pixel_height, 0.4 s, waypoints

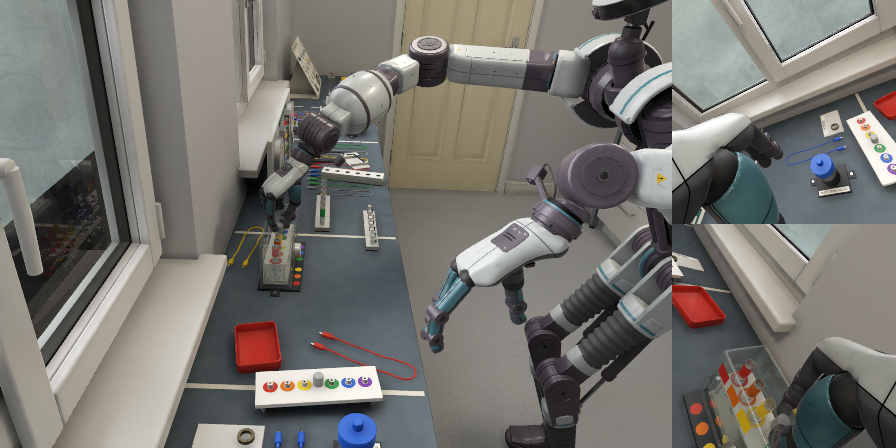R -118 648 1187, -4 100 1, -82 -3 -58, 3, tips 23 42 153, 24 75 155, 9 56 79. L 218 469 585, 0 100 0, 94 0 34, 119, tips 22 14 152, 30 -130 154, 6 -130 154. Base. Camera 777, 2 48 88, 100 -4 0

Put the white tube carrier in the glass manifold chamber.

R279222129502500500497t501512496i502488496m500500500 L476322308500500500467i491500499m502575444 B500500500
